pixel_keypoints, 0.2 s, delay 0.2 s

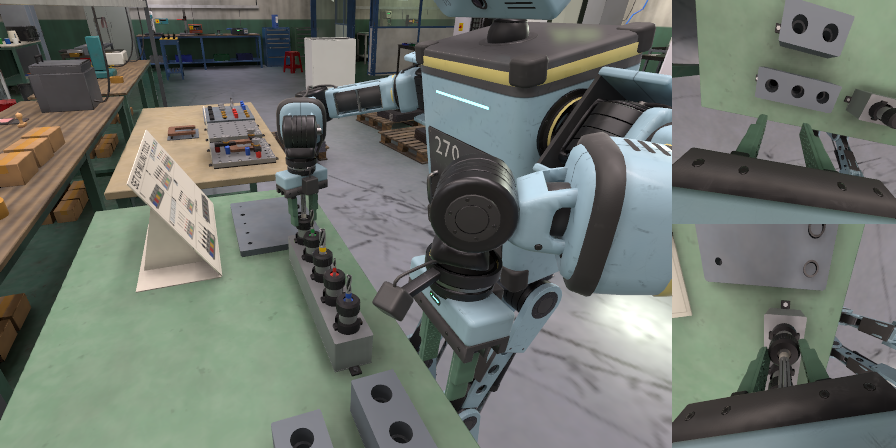R -77 -15 939, 0 88 48, 81 -28 51, 41. L 120 163 442, 0 88 48, -31 -46 83, 46. Base. Camera 1413, 1 -88 -48

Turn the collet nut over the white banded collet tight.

R465420500457487523477492476 L621586500590682500621749500 B500500500
